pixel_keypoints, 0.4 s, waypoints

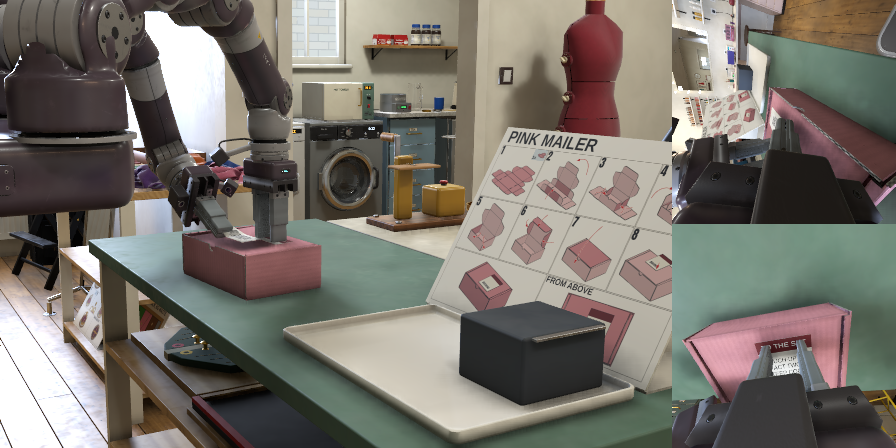R -110 14 1443, 0 98 18, 60 14 -79, 36. L -189 8 1424, 53 58 -62, -26 81 53, 0. Base. Camera 357, 0 -98 -18

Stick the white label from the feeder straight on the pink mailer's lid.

R433408501424510502443519499 L355444500384517502387491497 B500500500
